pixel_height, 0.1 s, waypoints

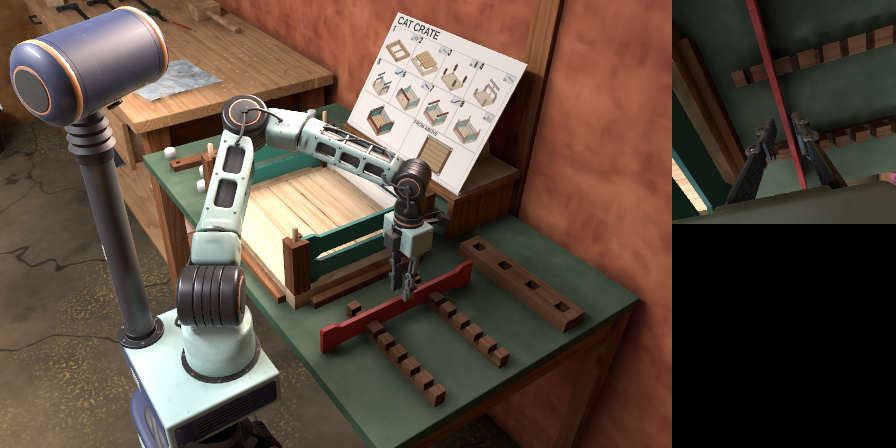R 152 910 1024, 0 100 0, 55 0 -84, 29. Base. Camera 1001, 0 58 81, 100 0 0

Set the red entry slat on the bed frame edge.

R401295062501500500500 B500499500
